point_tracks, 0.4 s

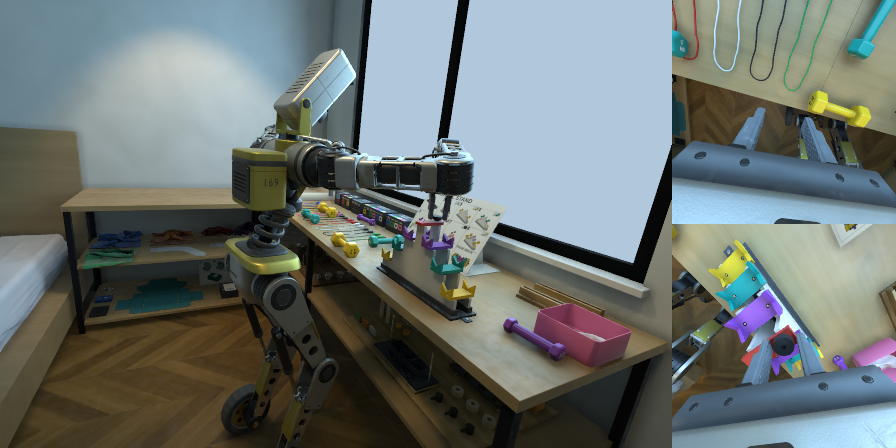R 323 -26 1062, -8 96 25, 100 7 3, 35. L -9 -132 1523, -7 96 25, 47 26 -84, 52. Base. Camera 471, 8 -96 -25
0: (442.7, 177.3, 1.031)
1: (428.1, 214.3, 1.061)
2: (445.2, 215.6, 1.063)
10: (335.0, 167.5, 1.493)
11: (336.9, 195.5, 1.493)
12: (329.5, 192.6, 1.553)
base: (0.000, 0.000, 0.000)

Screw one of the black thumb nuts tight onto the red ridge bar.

0: (442.6, 177.1, 1.031)
1: (433.1, 216.0, 1.041)
2: (440.1, 213.7, 1.083)
10: (335.0, 167.4, 1.493)
11: (336.8, 195.4, 1.493)
12: (329.5, 192.5, 1.553)
